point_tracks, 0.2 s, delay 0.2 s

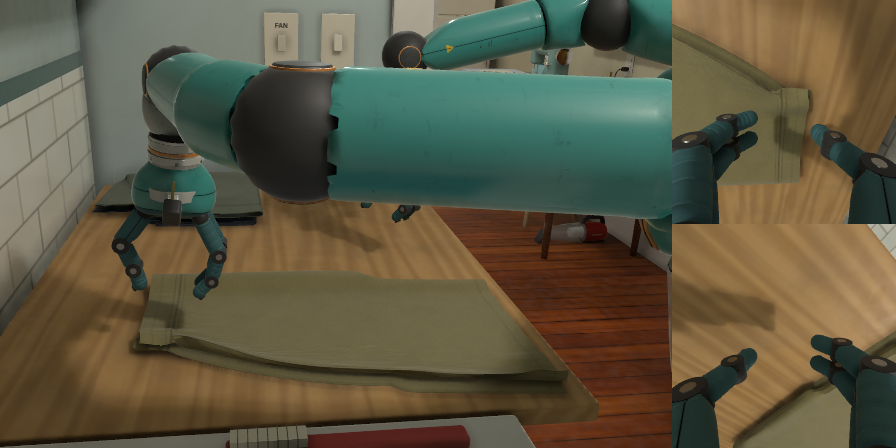R 77 -30 1078, -12 94 31, 75 29 -59, 53, tips 0 -36 145, 12 34 147, -12 34 147. L -194 65 790, -13 91 39, -98 -7 -17, 52, tips 0 35 146, 12 -34 147, -12 -34 147. Base. Camera 412, 2 -94 -33
0: (394.1, 130.2, 1.041)
1: (365.6, 198.1, 1.100)
2: (401.7, 210.5, 1.056)
3: (0.000, -0.036, 0.145)
4: (0.012, 0.034, 0.147)
5: (-0.012, 0.034, 0.147)
10: (173.7, 183.0, 0.743)
11: (138.1, 276.9, 0.784)
12: (201.4, 280.3, 0.796)
13: (0.000, 0.035, 0.146)
14: (0.012, -0.034, 0.147)
15: (-0.012, -0.034, 0.147)
base: (0.000, 0.000, 0.000)

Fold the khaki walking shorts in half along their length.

0: (394.1, 130.3, 1.041)
1: (365.6, 198.1, 1.100)
2: (401.8, 210.6, 1.056)
10: (181.8, 179.0, 0.759)
11: (147.1, 270.5, 0.802)
12: (208.9, 275.1, 0.811)
13: (0.000, 0.036, 0.146)
base: (0.011, -0.016, 0.050)
